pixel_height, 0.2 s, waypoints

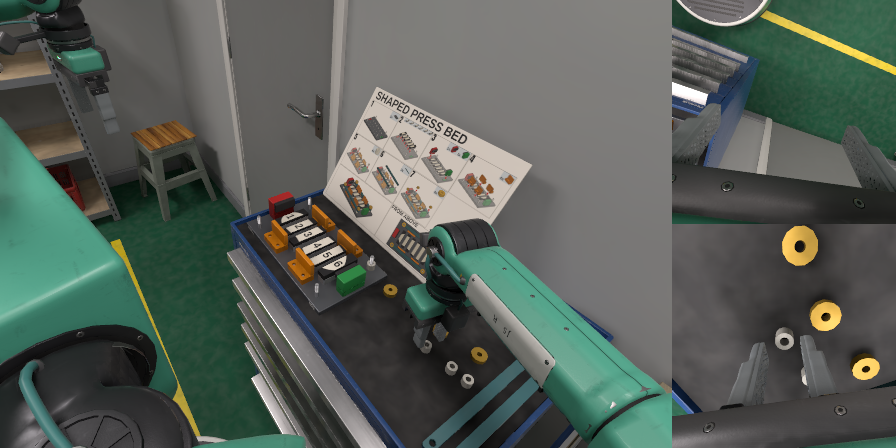R 186 553 370, -1 100 -1, 94 1 35, 30. L -427 318 665, 0 100 0, -73 0 69, 110. Base. Camera 593, 3 64 76, 100 -5 0

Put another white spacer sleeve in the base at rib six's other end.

R427340025 L097115276500500500500 B500500500
